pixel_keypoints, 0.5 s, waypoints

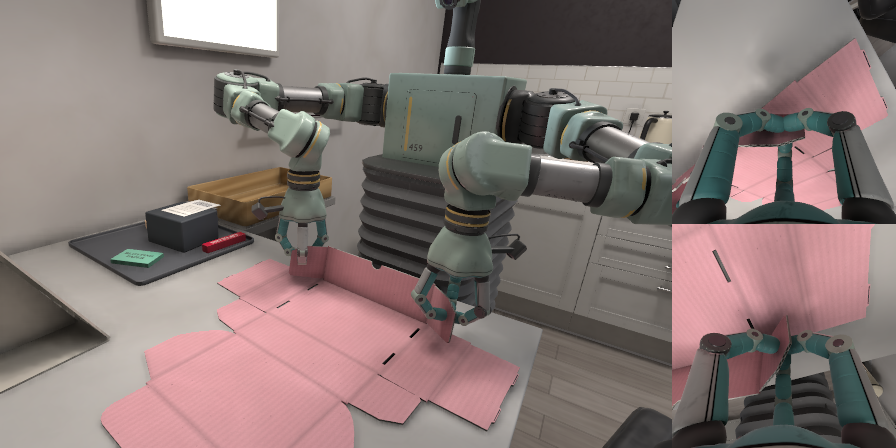R -67 71 779, -5 94 34, -8 -34 94, 0, tips 0 -14 132, 6 2 133, -4 1 132. L 174 146 606, -5 94 34, 64 29 -71, 1, tips 0 6 132, 4 -4 132, -12 -6 131. Base. Camera 381, 5 -94 -34

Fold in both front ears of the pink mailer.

R475472441481564451471558449t500510493i482492485m516492486 L592522503583629516581620515t500489492i485510486m513506491 B500500500
